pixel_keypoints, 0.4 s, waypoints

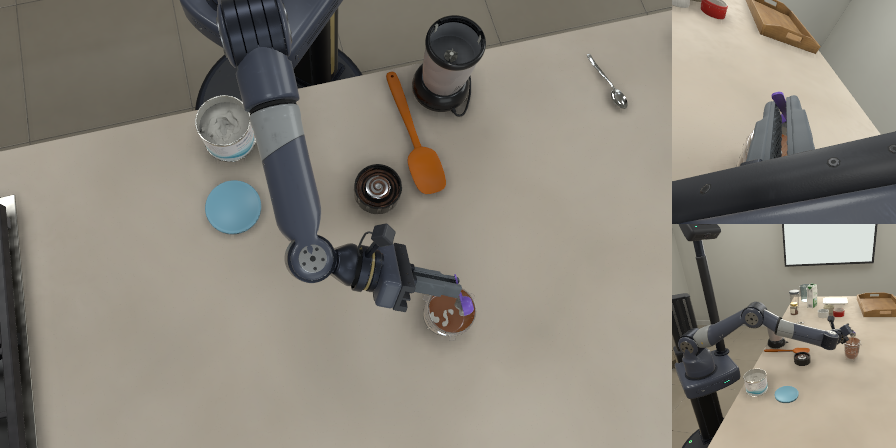R 177 96 880, 97 20 15, 3 53 -85, 8. Camera 1943, 0 -27 -96

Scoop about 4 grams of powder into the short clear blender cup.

R534571542610588499609602510
